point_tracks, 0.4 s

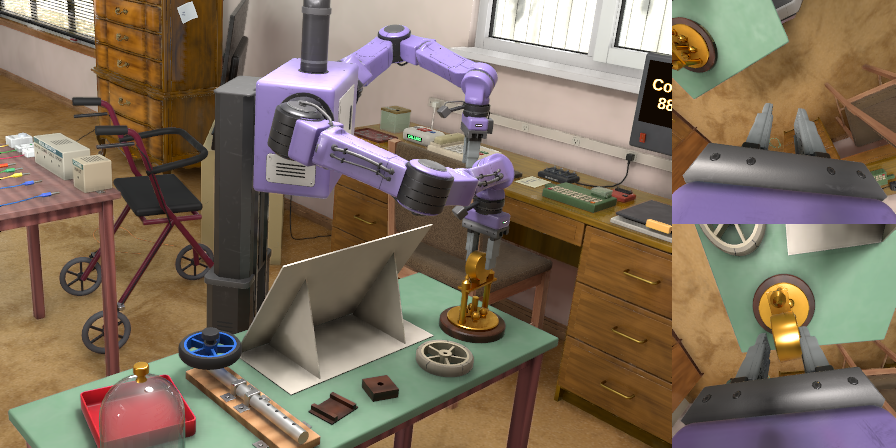R 334 83 1850, -6 93 35, -71 -29 64, 42. L 350 -164 2093, -5 93 36, -5 -36 93, 32. Base. Camera 884, 6 -93 -35
0: (486.5, 210.0, 1.808)
1: (491.2, 263.2, 1.830)
2: (468.8, 254.6, 1.870)
10: (474.3, 115.0, 2.050)
11: (466.9, 157.2, 2.118)
12: (471.1, 163.0, 2.069)
base: (0.000, 0.000, 0.000)

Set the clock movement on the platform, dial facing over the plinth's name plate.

0: (488.6, 192.8, 1.793)
1: (492.7, 246.2, 1.817)
2: (472.0, 238.9, 1.853)
10: (474.6, 115.1, 2.050)
11: (467.1, 157.3, 2.118)
12: (471.3, 163.1, 2.069)
